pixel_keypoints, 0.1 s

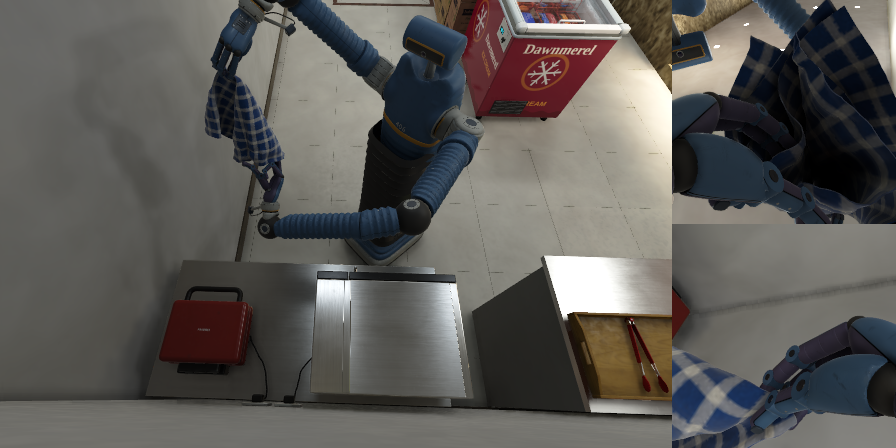R -291 -407 860, -55 41 73, -24 76 -61, 0, tips 15 28 144, 25 43 143, 5 43 144, -10 42 138. L -266 -213 1046, -44 -73 -53, -66 66 -35, 60, tips 15 -4 144, 24 -79 142, 6 -79 142, -8 -31 70. Camera 2267, 0 -48 -88

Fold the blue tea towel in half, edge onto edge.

R407217500392272497391275503t503534495i492483489m500490493r500500499 L438445506410412505429391502t500500500i499500500m500500500
